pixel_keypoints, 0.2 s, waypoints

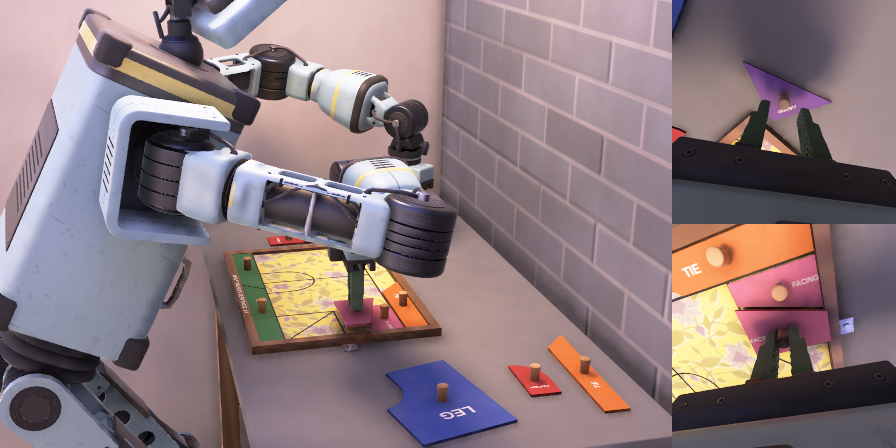R 33 127 1618, 1 94 33, 15 32 -93, 14. L 138 -9 1972, 0 94 33, 74 22 -64, 34. Base. Camera 696, 0 -95 -33

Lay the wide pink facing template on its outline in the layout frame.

R517516503516613499517621506 L567421503 B500500500
